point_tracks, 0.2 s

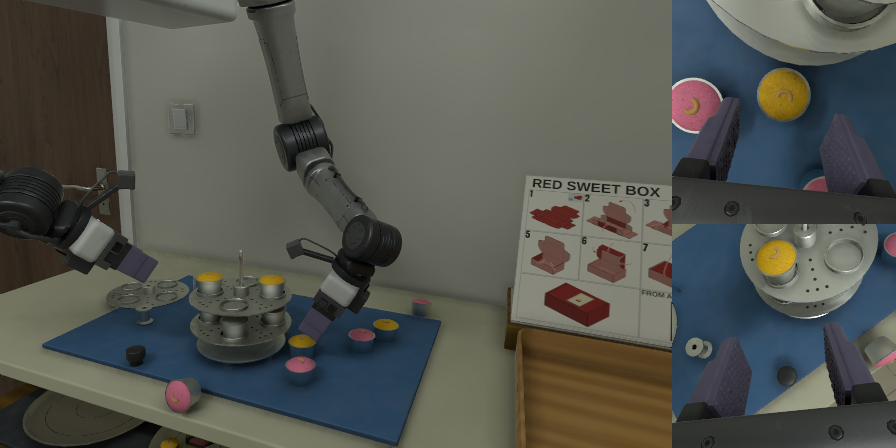R -314 61 726, 57 51 64, 66 19 -73, 58. L -31 166 797, -52 80 31, 24 -21 95, 64. Base. Camera 426, 4 -97 -23
0: (63.4, 222.7, 0.649)
1: (127.6, 255.9, 0.754)
2: (144.4, 268.3, 0.697)
10: (353.5, 265.7, 0.760)
11: (323.2, 309.7, 0.837)
12: (309.8, 329.7, 0.757)
base: (0.000, 0.000, 0.000)

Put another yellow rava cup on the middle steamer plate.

0: (63.3, 222.7, 0.649)
1: (127.5, 255.9, 0.754)
2: (144.3, 268.3, 0.697)
10: (347.5, 272.5, 0.765)
11: (317.9, 315.7, 0.842)
12: (304.2, 336.1, 0.762)
